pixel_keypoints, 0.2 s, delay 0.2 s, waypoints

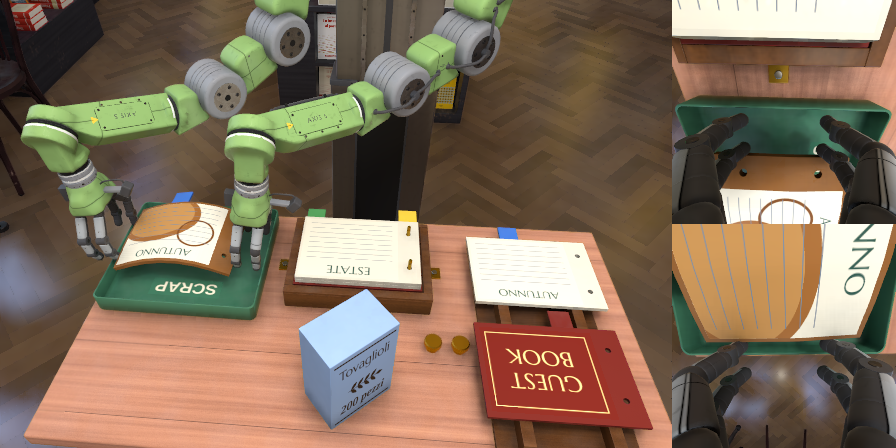R -444 25 994, 12 72 68, -7 69 -72, 80, tips 19 -47 146, 18 48 147, -18 48 147, -18 -48 147. L -167 42 976, -11 71 70, -9 69 -72, 80, tips 18 48 147, 18 -48 147, -18 -48 146, -18 48 146. Base. Camera 1609, 0 -72 -69

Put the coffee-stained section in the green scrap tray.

R254451502292492503271546499t500500500i500499500m500501500r500500500 L415464501409561499421503503t500500501i500499500m500500500r500500500 B500499500
